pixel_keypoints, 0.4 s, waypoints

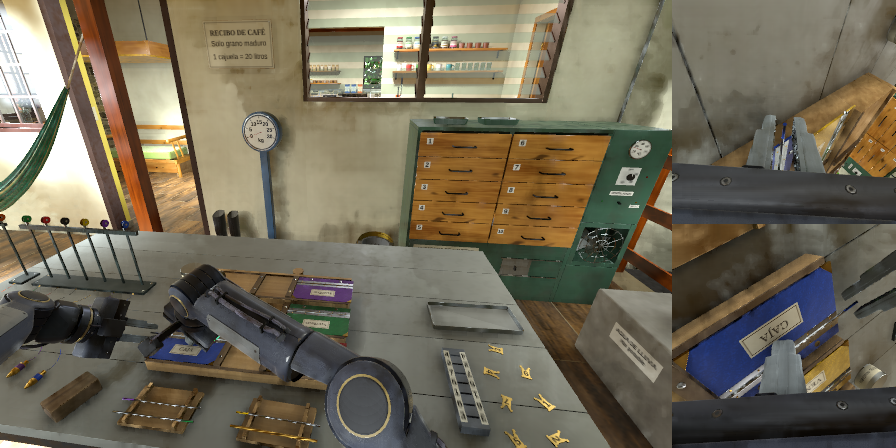R -309 245 646, -39 61 69, -79 -60 8, 0. L -420 244 674, 46 40 79, 9 -91 40, 16. Camera 531, 0 -91 -41

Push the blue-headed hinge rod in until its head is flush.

R360637501 L262651484310648505304673505
